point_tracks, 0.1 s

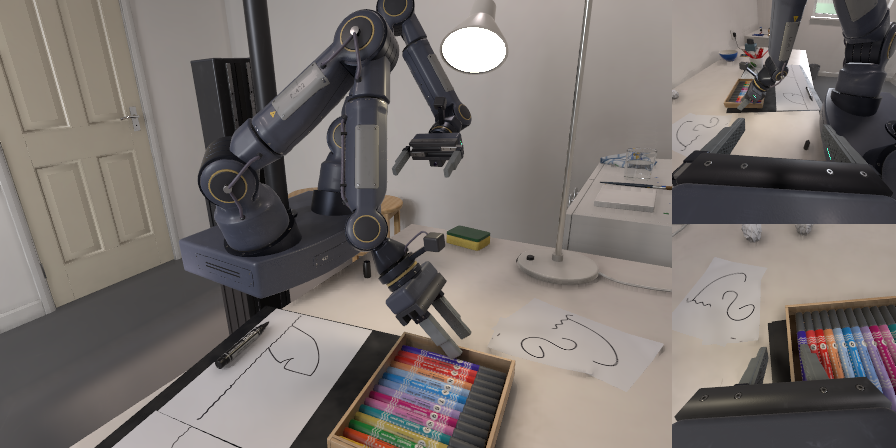R 190 182 655, 64 77 -10, -51 32 -80, 46. L 188 -119 920, -48 64 -59, -82 -10 56, 110. Camera 1179, -7 -94 -34
0: (406.2, 279.1, 0.667)
1: (461.6, 327.7, 0.681)
2: (450.0, 350.4, 0.628)
10: (438.4, 140.3, 0.991)
11: (393.7, 168.1, 0.956)
12: (449.0, 169.7, 0.883)

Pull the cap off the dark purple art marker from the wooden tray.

0: (406.5, 276.1, 0.666)
1: (461.9, 324.7, 0.681)
2: (450.3, 347.3, 0.628)
10: (438.4, 140.2, 0.991)
11: (393.7, 168.1, 0.956)
12: (449.0, 169.6, 0.883)
